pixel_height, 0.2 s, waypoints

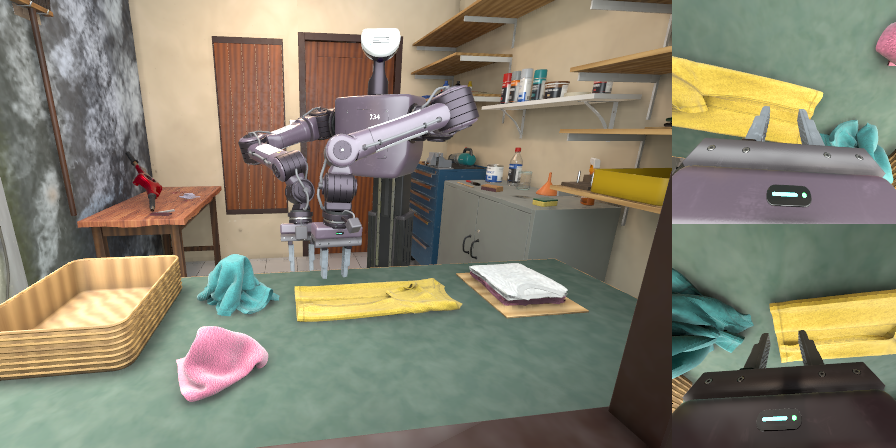R -92 367 882, 3 97 -25, 99 0 14, 41. L -3 330 762, -5 100 2, -95 -4 -30, 40. Base. Camera 453, 0 27 96, 100 0 0

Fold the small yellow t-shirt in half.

R301268081499500499500 L322276111501508499500 B500500500
